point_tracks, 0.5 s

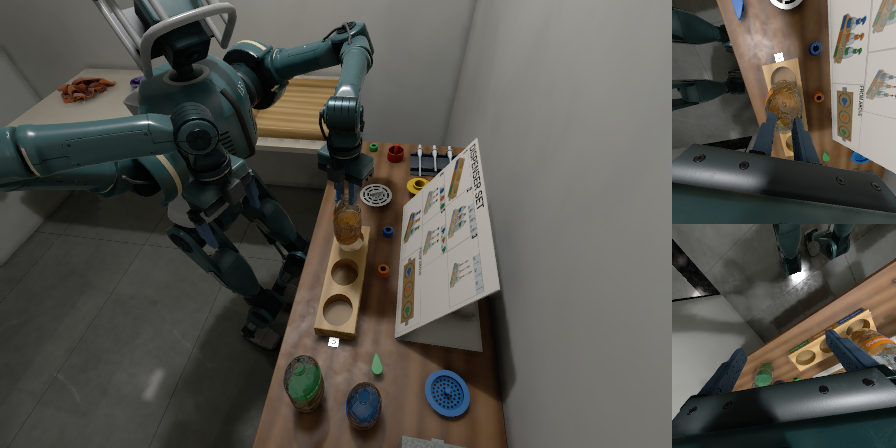R -200 -6 670, 6 66 75, 53 -66 53, 110. L 24 -63 776, 5 65 76, 82 41 -40, 23. Base. Camera 1624, -5 -65 -76
0: (213.1, 172.8, 0.580)
1: (209.0, 242.6, 0.636)
2: (254.8, 199.1, 0.705)
10: (344.0, 152.9, 0.685)
11: (353.6, 198.9, 0.768)
12: (337.8, 191.8, 0.785)
base: (0.000, 0.000, 0.000)

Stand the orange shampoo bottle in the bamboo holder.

0: (212.9, 172.8, 0.580)
1: (208.9, 242.5, 0.635)
2: (254.7, 199.0, 0.705)
10: (337.9, 187.0, 0.647)
11: (349.5, 229.5, 0.733)
12: (331.4, 226.1, 0.742)
